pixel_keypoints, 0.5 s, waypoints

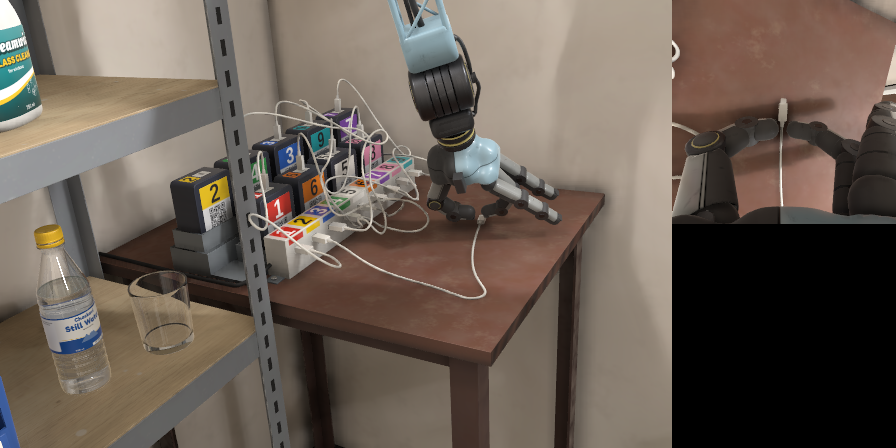R 248 -15 1221, 34 66 67, 92 -9 -38, 9, tips 0 -19 156, 30 118 163, 0 14 157, -30 123 158. Base. Camera 484, -9 -92 -37

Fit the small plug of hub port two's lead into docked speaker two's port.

R627420505633496506653493504t500499502i500506495m500503503r500502499 B500500500
